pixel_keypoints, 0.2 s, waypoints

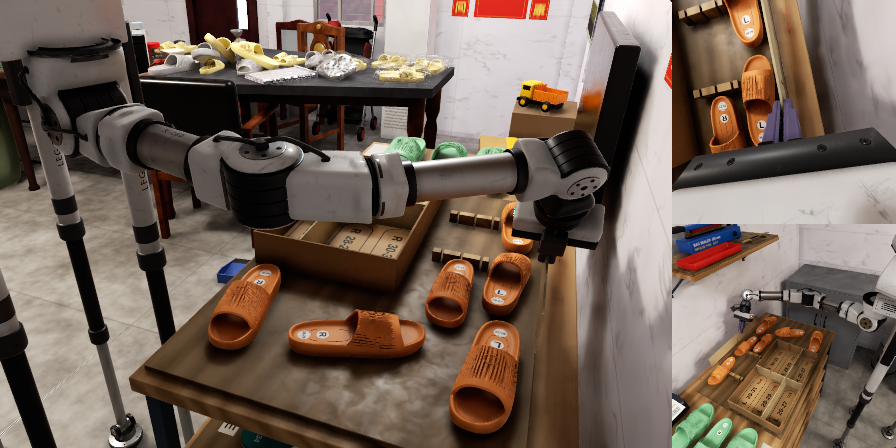R 326 46 807, 20 52 83, 93 17 -33, 2. Base. Camera 513, 0 -89 -46

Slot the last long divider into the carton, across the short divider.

R714428486697496487709499489
